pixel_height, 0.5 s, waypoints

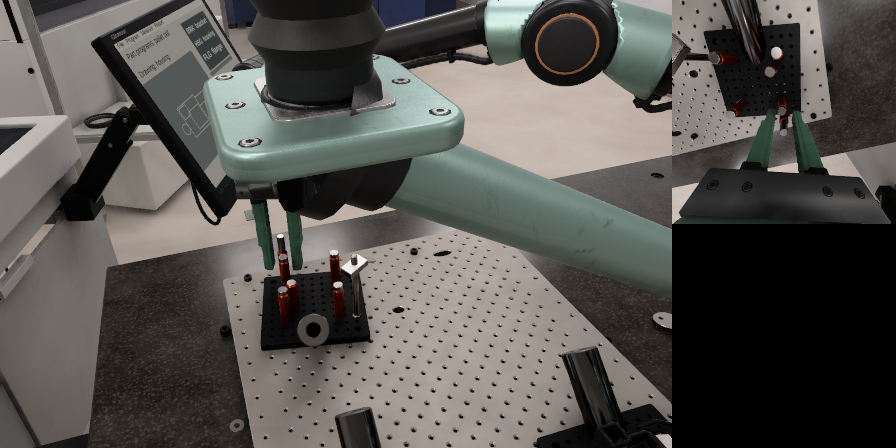R -88 411 565, 0 100 0, -100 0 9, 24. Camera 454, -3 54 84, 100 5 0

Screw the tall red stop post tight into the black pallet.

R280236077500500500529
